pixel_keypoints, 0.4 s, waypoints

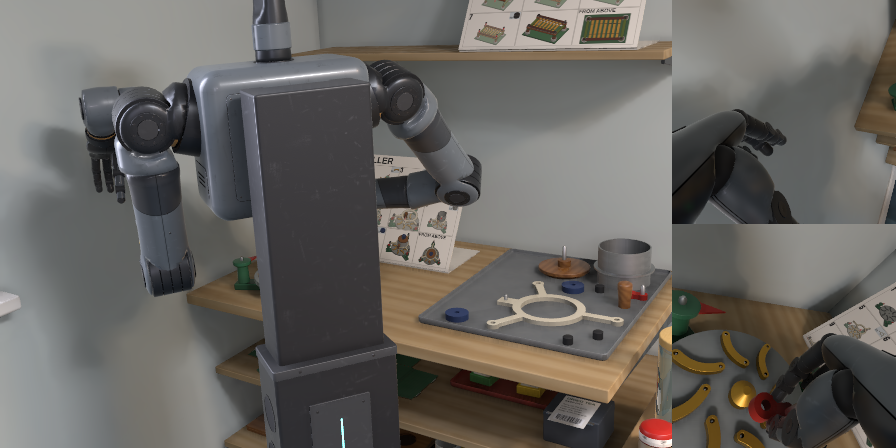R -64 52 1971, 6 96 27, -11 -27 96, 4, tips 17 31 123, 25 59 125, 6 45 64, -14 43 57. L -462 -69 1679, 7 96 28, 35 25 -91, 96, tips 17 13 122, 29 -106 123, 6 -107 125, -18 -107 121. Base. Camera 1530, -7 -96 -29

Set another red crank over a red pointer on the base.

R419454525424523527421521522t503511497i499489496m500500500r500500500 L275366500286459500280442500 B500500500
